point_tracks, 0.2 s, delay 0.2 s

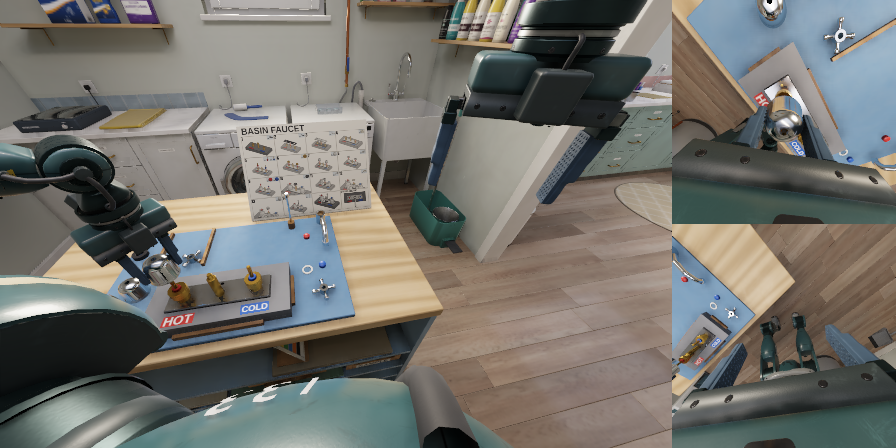R 180 -50 264, 0 75 66, 94 22 -25, 110. L -331 82 421, 0 76 65, 56 -54 63, 47. Base. Camera 493, 0 -76 -66
0: (552.6, 53.7, 0.186)
1: (429.9, 172.0, 0.280)
2: (553.0, 190.8, 0.248)
10: (118.7, 216.9, 0.343)
11: (176.8, 255.2, 0.442)
12: (139.0, 278.9, 0.400)
base: (0.000, 0.000, 0.000)

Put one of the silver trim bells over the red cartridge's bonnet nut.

0: (552.3, 54.1, 0.186)
1: (429.8, 172.3, 0.281)
2: (552.8, 191.0, 0.248)
10: (128.3, 229.7, 0.358)
11: (181.1, 264.3, 0.457)
12: (148.6, 285.9, 0.419)
